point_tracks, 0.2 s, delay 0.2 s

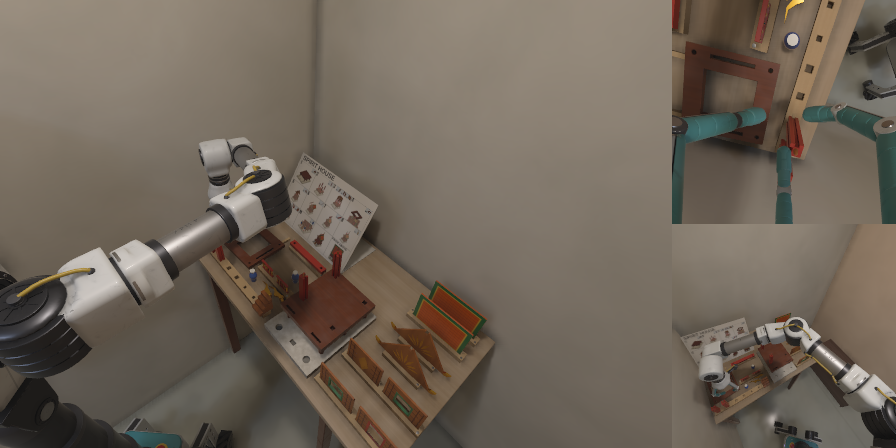R -356 17 1154, -6 72 69, -88 29 -38, 42, tips 0 -27 199, 24 14 200, -23 13 199. Base. Camera 1037, 7 -72 -69
0: (223.4, 200.7, 1.071)
1: (238.2, 225.3, 1.166)
2: (220.0, 230.7, 1.142)
3: (0.000, -0.027, 0.199)
4: (0.024, 0.014, 0.200)
5: (-0.023, 0.013, 0.199)
base: (0.000, 0.000, 0.000)

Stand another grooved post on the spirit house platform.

0: (205.9, 205.0, 1.105)
1: (220.9, 227.2, 1.204)
2: (204.4, 235.0, 1.173)
